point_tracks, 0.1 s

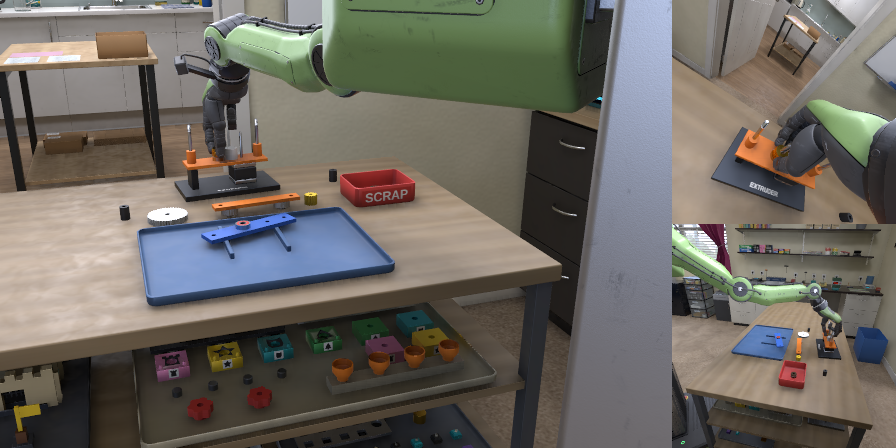R -208 -135 1222, -2 93 36, -31 -34 89, 15, tips 14 29 124, 24 59 126, 7 60 125, -10 43 56. Base. Camera 1245, -1 -93 -36
0: (214.1, 77.7, 1.179)
1: (218.8, 148.8, 1.206)
2: (215.7, 143.9, 1.238)
3: (0.014, 0.029, 0.124)
4: (0.024, 0.059, 0.126)
5: (0.007, 0.060, 0.125)
6: (-0.010, 0.043, 0.056)
base: (0.000, 0.000, 0.000)

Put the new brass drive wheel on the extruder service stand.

0: (214.2, 78.3, 1.180)
1: (219.0, 149.7, 1.205)
2: (215.6, 144.2, 1.240)
3: (0.015, 0.027, 0.124)
4: (0.024, 0.062, 0.126)
5: (0.007, 0.063, 0.125)
